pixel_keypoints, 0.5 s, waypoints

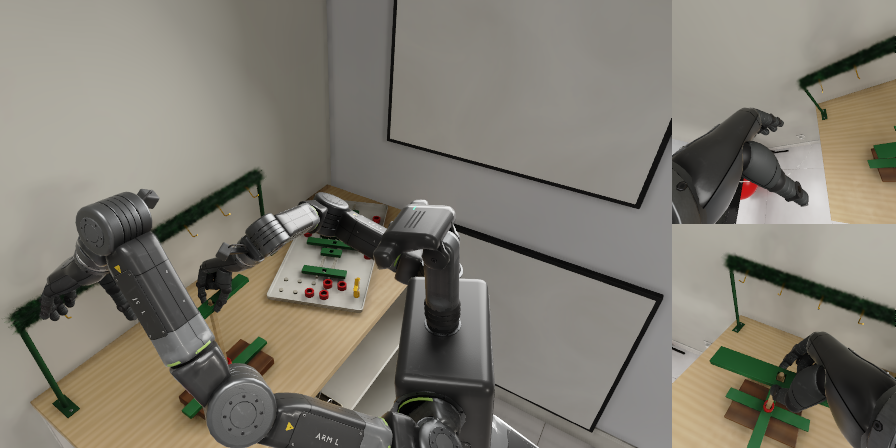R -278 175 1054, -22 94 25, -83 -32 46, 14, tips 16 27 124, 16 66 125, 7 45 63, -10 43 56, -22 42 51. L -387 138 770, 2 82 58, 98 11 -19, 96, tips 15 12 123, 21 -106 124, 4 -106 125, -13 -107 122, -28 -104 102. Base. Camera 1031, -2 -81 -58

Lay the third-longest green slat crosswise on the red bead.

R393610575388680576382675570t503521493i502480493m500500500r500500500l500500500 L238539500 B500500500
